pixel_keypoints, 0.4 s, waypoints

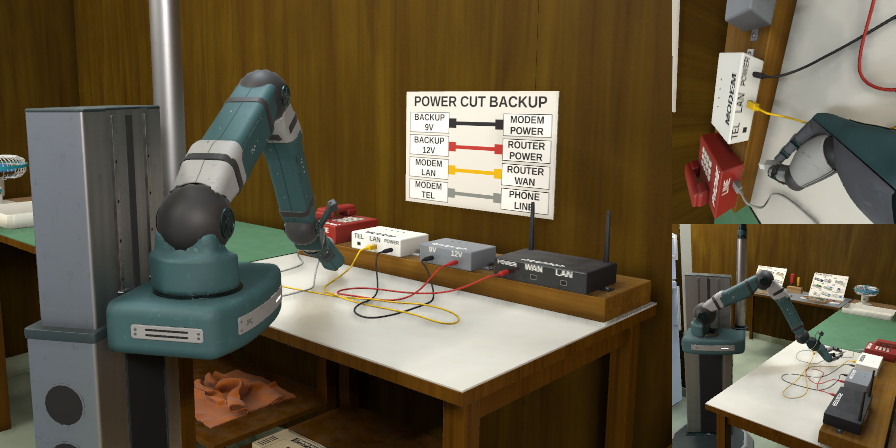R -21 60 1881, -11 -15 98, 56 81 19, 0, tips 17 35 124, 17 56 126, 7 46 63. Base. Camera 453, -1 -98 -17

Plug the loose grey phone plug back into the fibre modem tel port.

R495554513501531512503538511t502515494i502484494m500500500 B500500500
